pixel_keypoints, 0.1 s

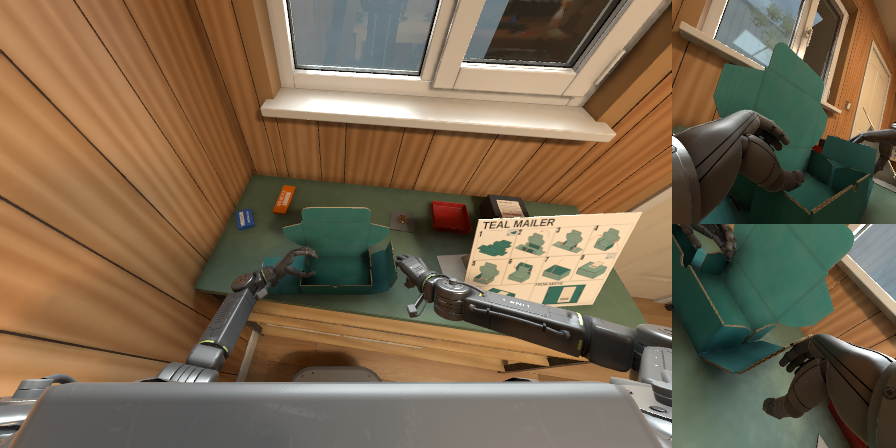R 197 152 694, -1 39 92, -39 -85 36, 47, tips 13 10 104, 18 69 106, 3 69 105, -11 70 102, -23 72 92. L -69 123 706, 96 18 21, -16 98 -10, 38, tips 14 -14 104, 18 -65 106, 3 -65 105, -10 -66 102, -22 -68 92. Base. Head 0 54. Camera 720, 0 -59 -81

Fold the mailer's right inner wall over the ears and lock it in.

R572571499565591513552557501t500500500i500500500m500500500r500500500l500500500 L438553510475578506478545508t490508499i500500500l494503501 B500500500 E500500
